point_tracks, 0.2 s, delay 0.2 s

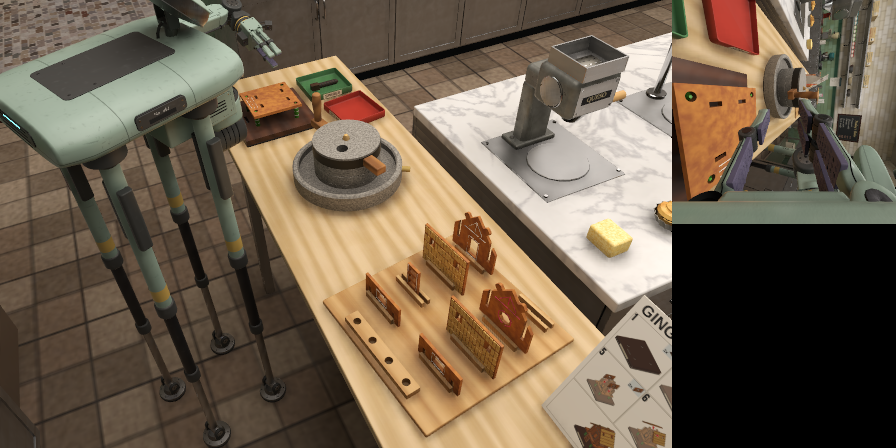R -204 -533 1804, 61 73 -32, 11 -48 -87, 37. Base. Camera 1045, -5 -72 -69
0: (250.5, 33.3, 1.843)
1: (271.3, 62.9, 1.829)
2: (271.5, 49.9, 1.779)
base: (0.000, 0.000, 0.000)

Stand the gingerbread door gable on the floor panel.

0: (268.9, 20.3, 1.742)
1: (287.3, 56.0, 1.745)
2: (287.6, 45.3, 1.691)
